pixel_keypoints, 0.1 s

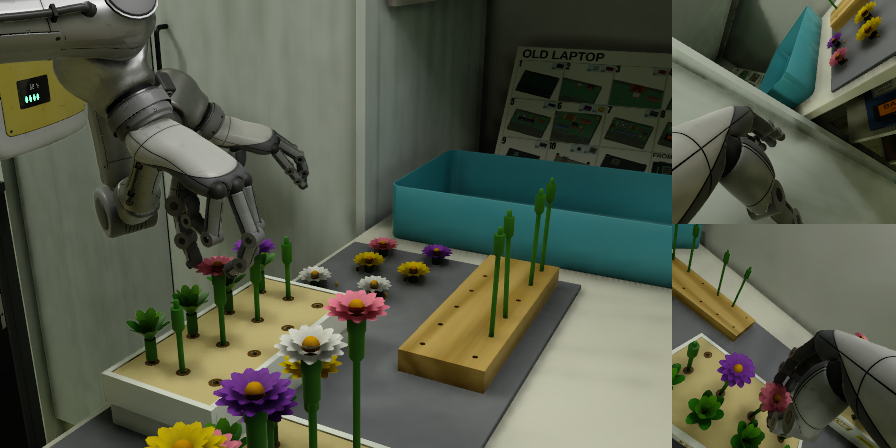R -122 34 770, 3 94 34, 90 12 -42, 34, tips 14 23 134, 26 74 135, 7 73 135, -11 47 61. L -120 -65 1327, 19 75 63, -97 22 3, 104, tips 9 10 133, 25 -112 135, 6 -113 135, -11 -113 131. Base. Camera 459, -1 -94 -34

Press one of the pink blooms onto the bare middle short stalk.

R373380500367546496397553504t502525494i498488497m500490497r500500501 L415360499398456499466433500 B500500500
